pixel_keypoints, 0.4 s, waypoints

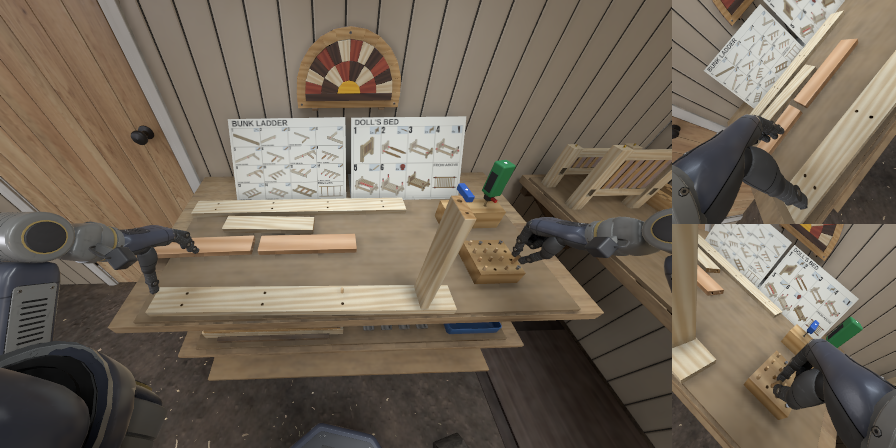R 429 72 567, -13 67 73, -31 -73 61, 0, tips 15 36 125, 16 55 126, 6 44 67, -10 42 60, -21 40 54. L -355 94 537, 0 72 69, -32 66 -68, 96, tips 15 9 124, 21 -103 125, 4 -102 126, -12 -103 121, -28 -102 103. Base. Head 10 44. Camera 1417, 0 -72 -69

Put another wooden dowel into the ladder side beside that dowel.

R722544385672596404665579412t501509497i502491497m500500500r499501499l500500500 L310505501t500500500i500501500m500500500r500500500l500500500
